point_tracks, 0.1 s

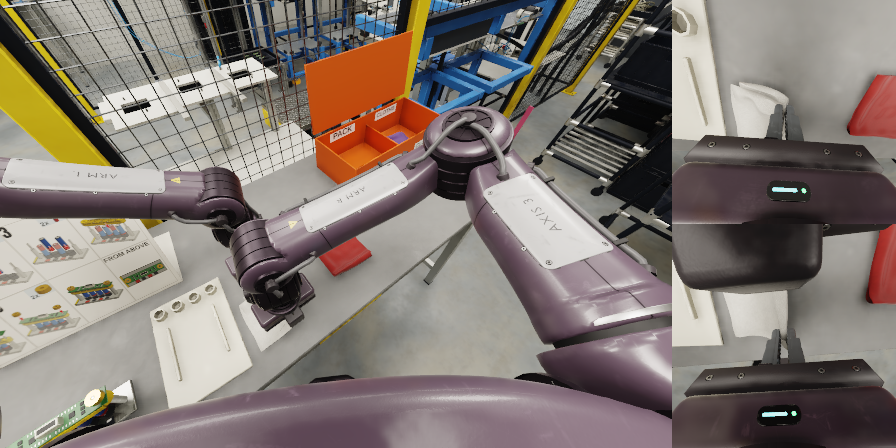R -102 197 558, -4 52 85, 80 -50 34, 9. L -163 135 608, 7 64 77, 79 -50 34, 4. Base. Head -6 53. Camera 630, 0 -60 -80
0: (281.9, 297.0, 0.456)
1: (283.6, 315.4, 0.553)
2: (294.9, 307.3, 0.563)
10: (251.8, 251.4, 0.515)
11: (272.2, 275.6, 0.612)
12: (263.4, 281.3, 0.604)
base: (0.000, 0.000, 0.000)
head: (-0.099, 0.919)

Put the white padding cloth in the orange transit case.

0: (278.5, 293.4, 0.439)
1: (281.4, 312.9, 0.536)
2: (291.3, 305.5, 0.545)
10: (247.1, 247.2, 0.497)
11: (269.0, 272.5, 0.594)
12: (259.0, 279.1, 0.584)
